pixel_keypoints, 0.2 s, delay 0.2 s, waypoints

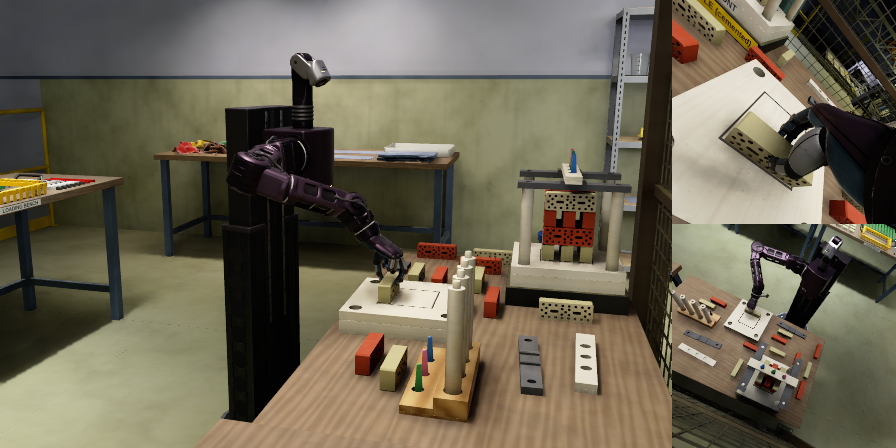R 132 136 1688, 0 98 21, 96 6 -27, 24, tips 13 21 104, 20 58 105, 5 58 105, -9 36 47, -19 36 43. Base. Camera 586, 0 -98 -21

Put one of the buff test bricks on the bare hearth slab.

R553511500541580501563582500t500495500i500505500m500504500r501499501l501499501 B500500500
